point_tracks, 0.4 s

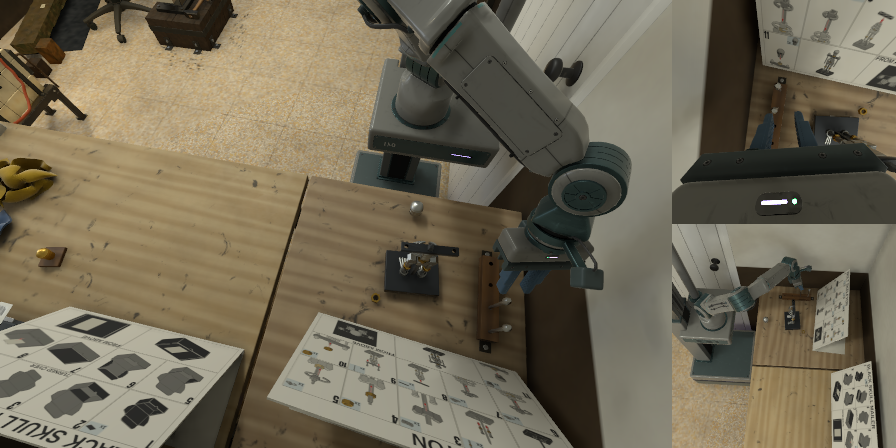R 305 104 524, 3 70 71, -100 2 1, 30. Base. Camera 1526, -2 -42 -91
0: (547.2, 236.8, 0.438)
1: (529.1, 283.8, 0.523)
2: (499.6, 284.4, 0.524)
base: (0.000, 0.000, 0.000)

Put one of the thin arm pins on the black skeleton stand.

0: (545.7, 255.1, 0.473)
1: (529.4, 296.0, 0.559)
2: (502.0, 297.2, 0.559)
